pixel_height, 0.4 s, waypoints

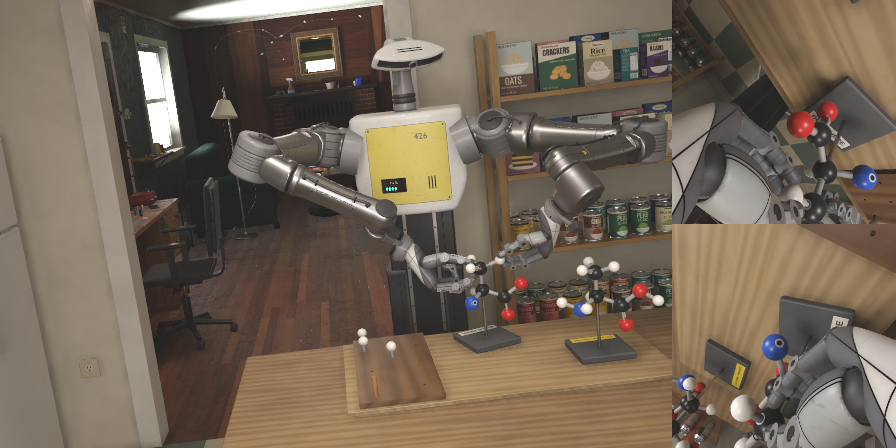R 249 464 1667, 98 -6 -21, 5 100 -7, 14, tips 16 36 134, 26 65 136, 7 66 136, -11 43 71. L 328 441 1650, -94 32 15, -34 -72 -60, 12, tips 16 -35 134, 26 -64 135, 6 -64 135, -11 -47 60. Base. Camera 648, -2 19 98, 99 12 0

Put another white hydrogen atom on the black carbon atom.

R470267186500500500501t500500500m500500500r500500500 L501258204500500500488t498486495i499506498m500509496r500500500 B500500500
